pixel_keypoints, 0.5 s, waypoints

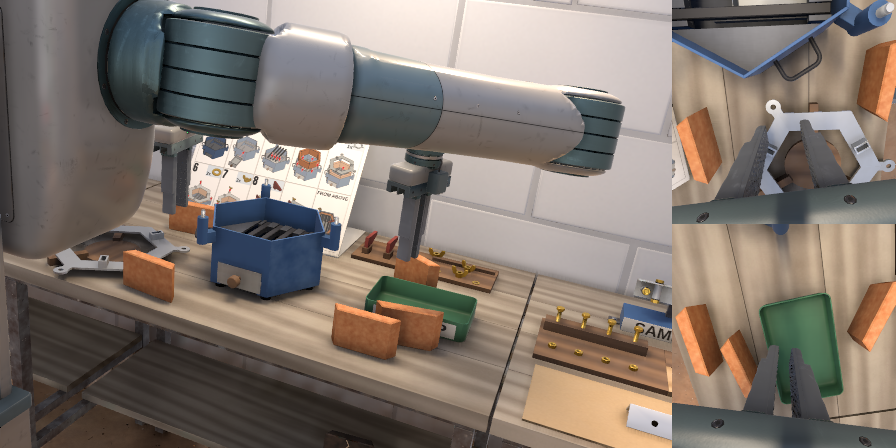R 129 49 1205, -11 93 35, 65 -20 74, 14. L -320 -40 1348, -11 93 35, -27 31 -91, 40. Base. Camera 589, 11 -93 -35

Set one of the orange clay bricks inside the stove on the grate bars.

R596461498579558501593554496 L342382500332475500347462500 B500500500
